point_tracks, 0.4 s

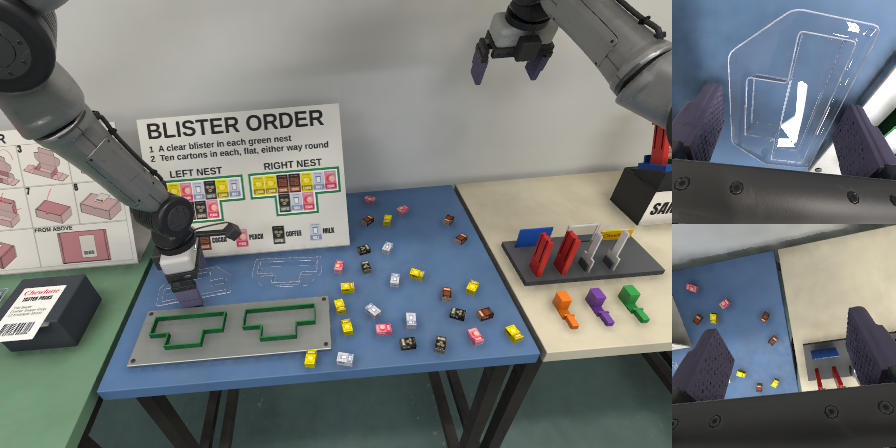R 316 -287 724, 4 48 87, 100 -8 0, 94. L -283 114 769, 6 77 63, 19 61 -77, 91. Base. Camera 576, -6 -77 -63
0: (529.7, 7.6, 0.619)
1: (473.6, 72.4, 0.723)
2: (534.1, 67.3, 0.724)
10: (173.1, 234.9, 0.693)
11: (190.2, 301.7, 0.726)
12: (195.3, 261.1, 0.811)
base: (0.000, 0.000, 0.000)

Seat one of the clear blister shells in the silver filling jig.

0: (529.6, 7.6, 0.619)
1: (473.6, 72.3, 0.723)
2: (534.1, 67.3, 0.724)
10: (173.2, 234.9, 0.693)
11: (190.7, 298.6, 0.732)
12: (195.0, 263.5, 0.806)
